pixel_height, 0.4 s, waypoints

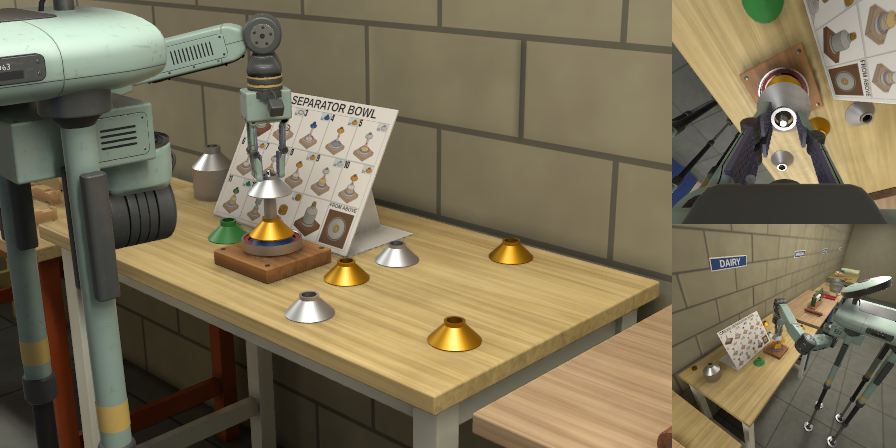R -136 457 1775, 0 100 0, 95 0 31, 31. Base. Camera 645, -1 31 95, 100 3 0

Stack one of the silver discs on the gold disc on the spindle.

R269192139500500500489
